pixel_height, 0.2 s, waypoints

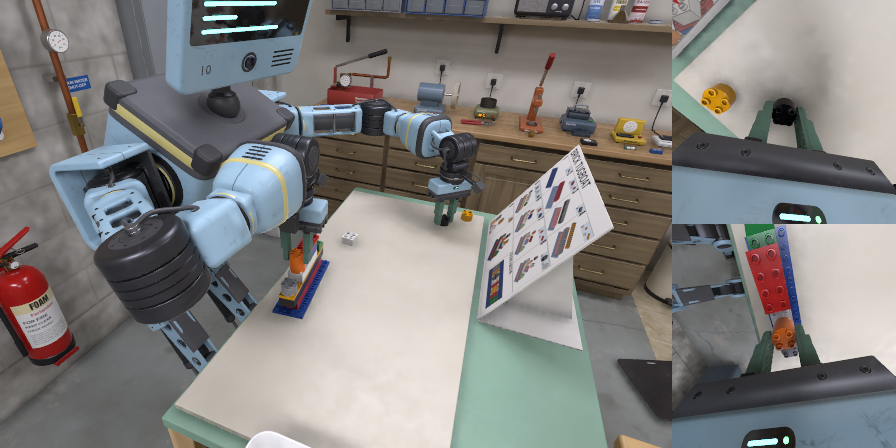R -65 452 624, 0 100 -1, 96 0 -26, 30. L 318 541 936, 0 100 0, -93 0 -38, 30. Base. Camera 571, 1 52 85, 100 -3 0

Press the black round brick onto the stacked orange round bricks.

R296254117500500500514 L443218029500500500470 B500500500
